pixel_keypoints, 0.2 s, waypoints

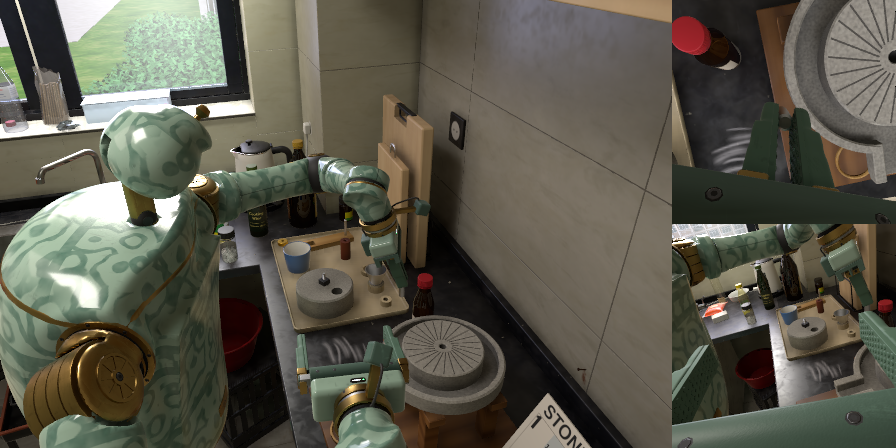R 13 162 724, -13 -42 90, 99 -8 10, 110. L 130 108 1034, 36 82 44, -12 51 -85, 11. Base. Camera 863, -3 -87 -49

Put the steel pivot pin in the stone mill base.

R523766500462679500554665499 L558513446577597447578588439
